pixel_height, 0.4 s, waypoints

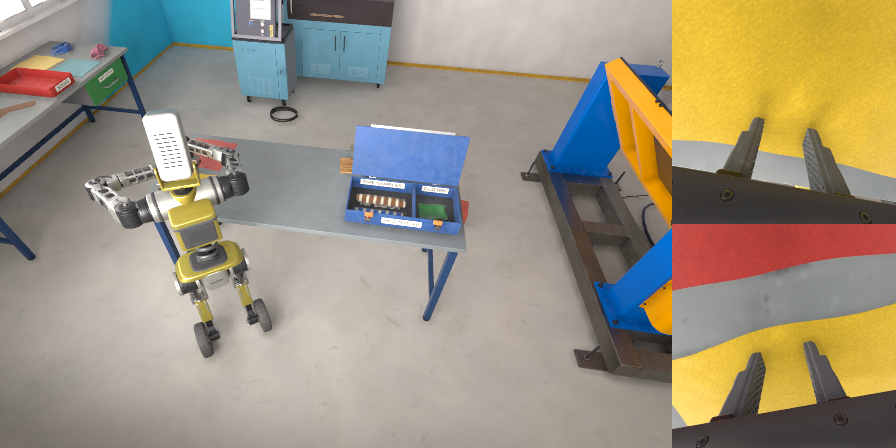R -776 1368 1647, 0 100 0, 99 0 -17, 40. L -814 1367 1428, 0 100 0, 99 -1 -16, 40. Base. Camera 1386, 2 73 68, 100 -2 0

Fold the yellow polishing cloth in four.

R193173014 L175199015 B500500500
